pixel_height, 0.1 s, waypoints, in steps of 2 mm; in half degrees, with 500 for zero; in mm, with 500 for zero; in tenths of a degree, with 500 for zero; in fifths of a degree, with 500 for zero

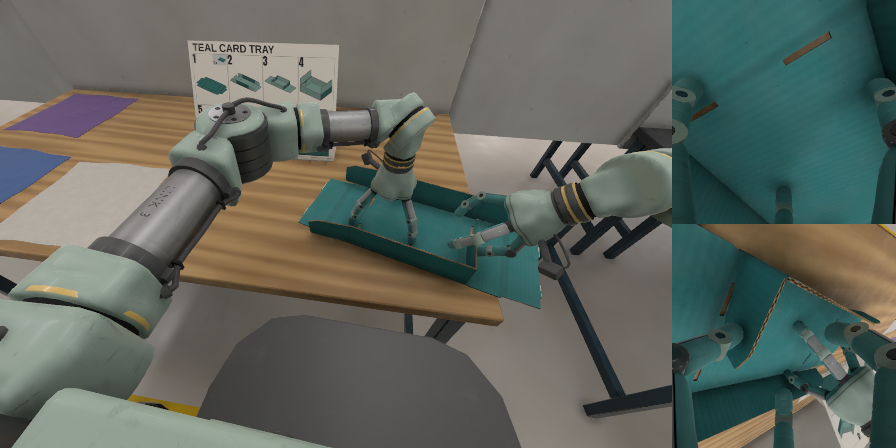R 251 400 325, -58 77 27, -70 -64 32, 80, tips 0 -48 147, 42 24 147, -41 24 147. L 120 464 433, 0 100 0, 42 0 91, 142, tips 0 82 146, 71 -41 147, -71 -41 146. Base. Head 10 48. Camera 1278, 0 75 66, 100 0 0

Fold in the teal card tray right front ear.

R448232439500502499501t500499500i500500500m500500500 L385219402500500500492t500497502i494507503m506502503 B500500500
